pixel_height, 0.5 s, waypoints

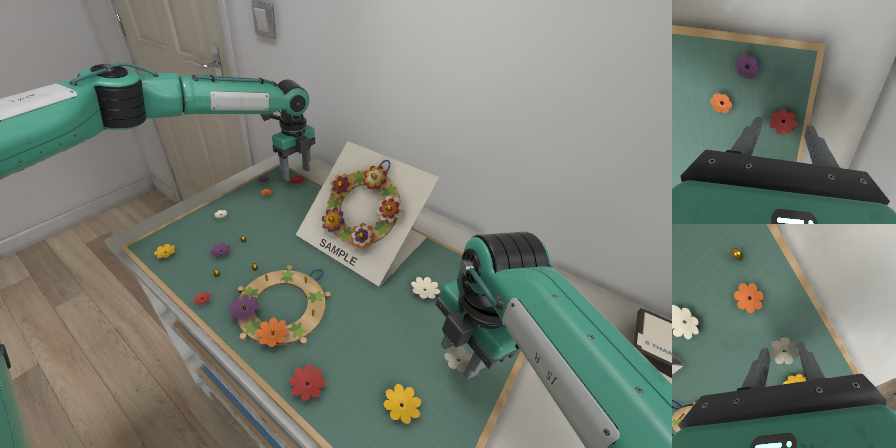R 197 503 276, 0 100 0, 42 0 -91, 42. L -108 525 843, -1 100 0, 70 1 71, 64. Base. Camera 574, 1 65 76, 100 -1 0

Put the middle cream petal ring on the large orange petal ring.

R344330075500560500499 L295170049 B500500500
